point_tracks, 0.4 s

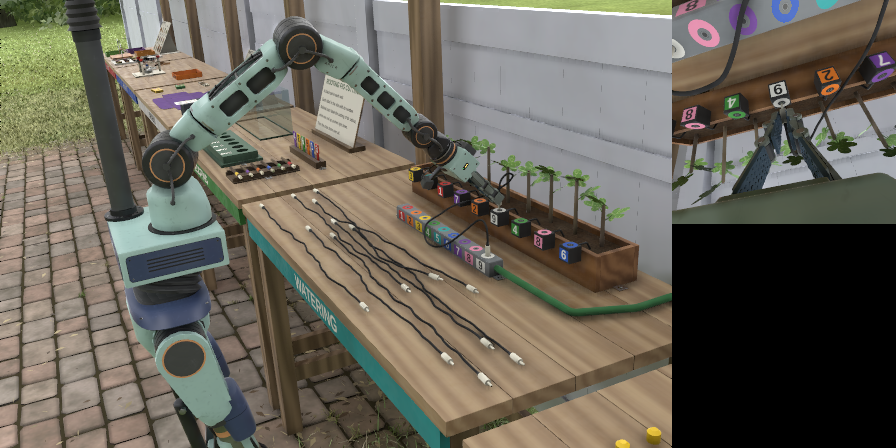R 389 -71 1740, 71 51 49, -38 -31 87, 10. Base. Camera 1595, -9 -93 -36
0: (462.2, 168.0, 1.681)
1: (496.0, 196.1, 1.727)
2: (489.0, 192.7, 1.753)
base: (0.000, 0.000, 0.000)

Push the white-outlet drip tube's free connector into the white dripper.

0: (462.1, 173.9, 1.686)
1: (494.1, 201.5, 1.737)
2: (489.5, 199.2, 1.754)
